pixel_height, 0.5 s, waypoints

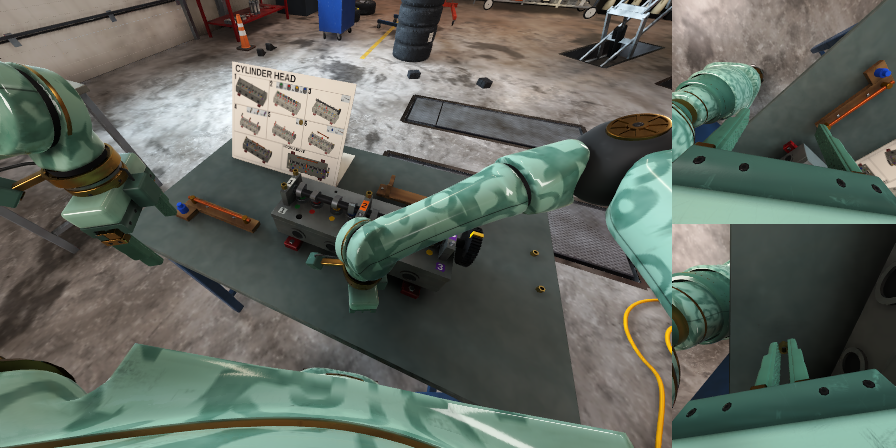R 47 487 165, 1 100 0, -2 0 100, 12. L -298 315 214, 0 100 0, -19 0 98, 92. Base. Camera 531, 0 80 59, 100 0 0

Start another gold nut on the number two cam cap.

R361232164500494500488 L159232216 B500500500
